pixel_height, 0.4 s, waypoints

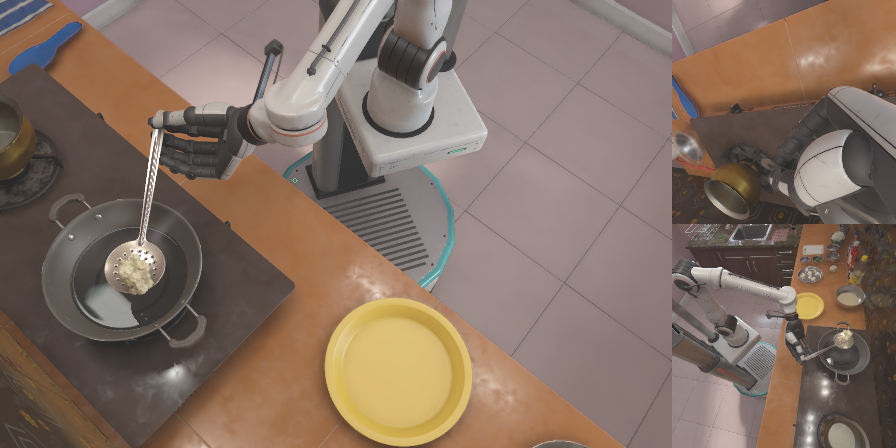R -249 825 625, -99 10 13, 12 97 20, 0, tips 21 57 176, 29 74 178, 6 76 177, -18 76 173, -40 74 155. Camera 1122, 6 88 47, 100 -6 0

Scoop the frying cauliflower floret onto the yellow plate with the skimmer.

R209132302498503500500t503524490i499486494m500496498r502491496l500500500
